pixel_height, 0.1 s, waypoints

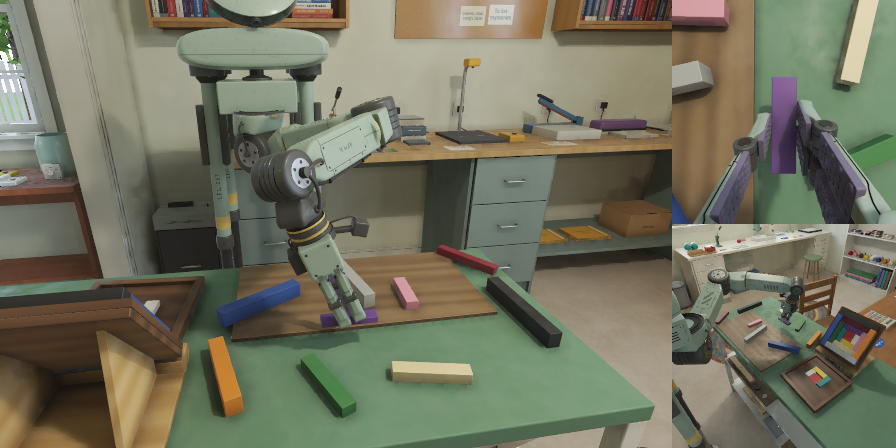R 16 374 561, 37 93 6, 16 0 -99, 24. Camera 450, 0 37 93, 100 1 0

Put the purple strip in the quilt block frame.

R336300086500515500494
